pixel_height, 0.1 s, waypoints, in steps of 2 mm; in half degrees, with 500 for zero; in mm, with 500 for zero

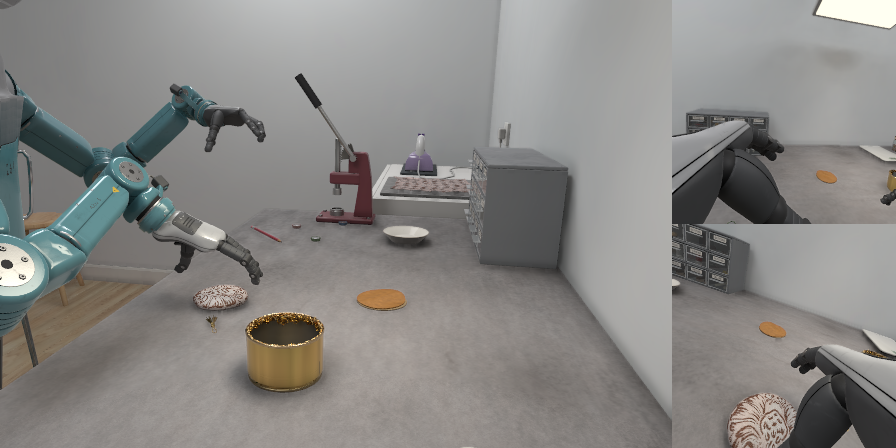R -199 310 870, 19 91 37, 94 -6 -33, 96, tips 15 -32 111, 21 122 115, 4 124 114. L -231 108 1208, 20 60 -77, -96 27 -4, 96, tips 15 12 123, 21 -106 124, 4 -106 125. Camera 1120, 0 24 97, 100 -2 0

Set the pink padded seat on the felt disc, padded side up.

R222288390500501500499t500510506i500492506m500492506 L233140506500500500500
